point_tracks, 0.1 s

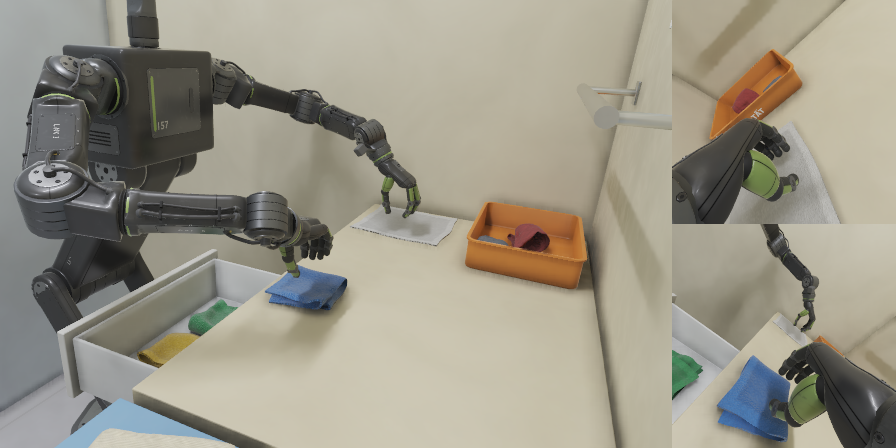R -67 73 934, 8 77 63, 36 -61 70, 38, tips 15 20 124, 21 73 125, 4 73 125, -13 74 122, -28 75 109. L 166 -35 1311, -5 94 34, -90 -19 39, 35, tips 15 -22 124, 21 -72 125, 4 -72 125, -12 -73 122, -28 -74 109. Base. Camera 1293, 5 -94 -34
0: (291.9, 212.1, 0.858)
1: (294.3, 271.0, 0.913)
2: (306.5, 251.2, 0.954)
3: (0.015, 0.020, 0.124)
4: (0.021, 0.073, 0.125)
5: (0.004, 0.073, 0.125)
6: (-0.013, 0.074, 0.122)
7: (-0.028, 0.075, 0.109)
10: (400.6, 166.8, 1.271)
11: (386.7, 208.2, 1.322)
12: (405.8, 211.8, 1.301)
13: (0.015, -0.022, 0.124)
14: (0.021, -0.072, 0.125)
15: (0.004, -0.072, 0.125)
16: (-0.012, -0.073, 0.122)
17: (-0.028, -0.074, 0.109)
base: (0.000, 0.000, 0.000)

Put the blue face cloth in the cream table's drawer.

0: (299.0, 206.1, 0.885)
1: (298.2, 266.8, 0.929)
2: (310.6, 249.8, 0.973)
10: (400.7, 166.7, 1.271)
11: (386.8, 208.1, 1.322)
12: (405.8, 211.7, 1.301)
14: (0.021, -0.071, 0.125)
